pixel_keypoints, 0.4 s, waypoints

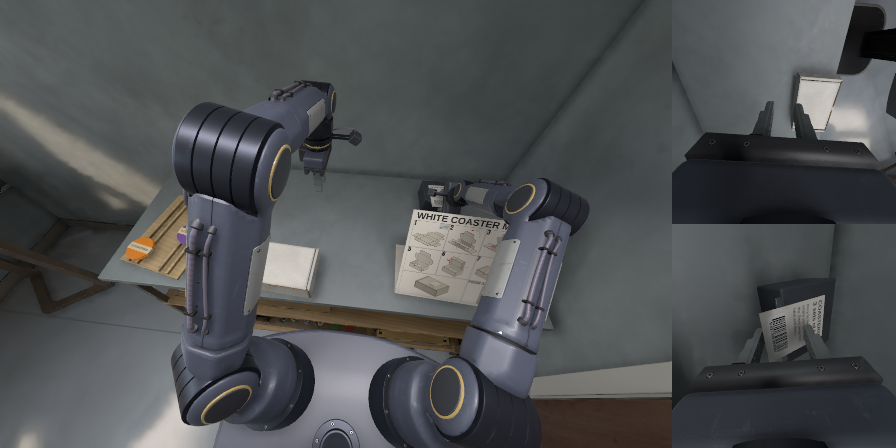R 410 -89 960, 5 1 100, 8 -100 1, 56. L -43 -113 676, -1 61 79, -17 78 -60, 28. Base. Head 7 54. Camera 812, 0 -58 -81

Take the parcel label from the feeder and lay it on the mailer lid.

R619450479 E501500
